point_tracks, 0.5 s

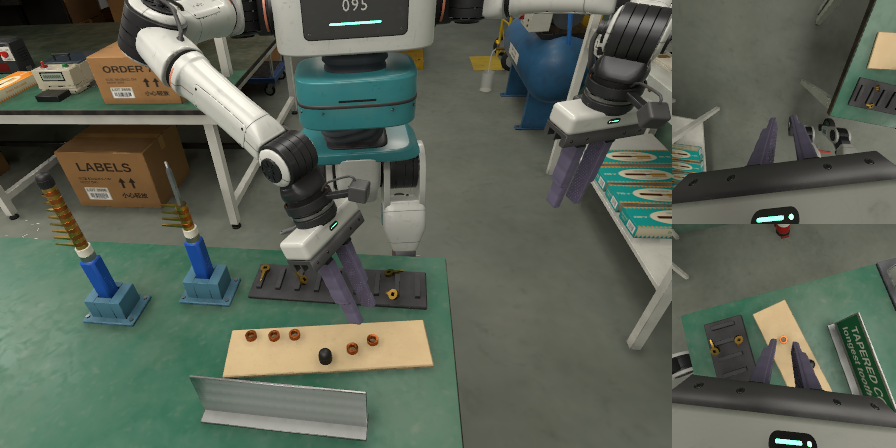R 38 130 659, 39 84 38, -55 54 -64, 28. L 375 -46 693, 3 72 69, -97 18 -13, 26. Base. Camera 590, -6 -79 -62
0: (328.8, 243.4, 0.614)
1: (366.8, 296.4, 0.675)
2: (351.1, 317.1, 0.644)
10: (592.2, 131.1, 0.610)
11: (551.2, 197.1, 0.690)
12: (576.4, 192.4, 0.696)
base: (0.000, 0.000, 0.000)

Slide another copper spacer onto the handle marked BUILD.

0: (334.3, 250.5, 0.616)
1: (371.8, 302.7, 0.677)
2: (356.4, 323.6, 0.646)
10: (592.2, 131.1, 0.610)
11: (551.1, 197.1, 0.690)
12: (576.4, 192.4, 0.696)
